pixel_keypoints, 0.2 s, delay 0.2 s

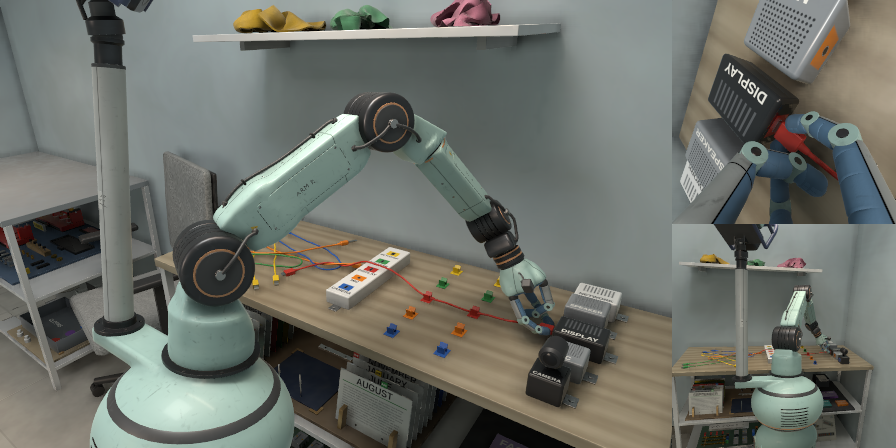R 446 214 1011, 49 87 -5, -63 39 68, 24, tips 0 28 102, 16 1 145, -15 2 144. Base. Camera 622, -3 -93 -37

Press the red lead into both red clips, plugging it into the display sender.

R681577500716650505703654495t500500500i478495489m522495489
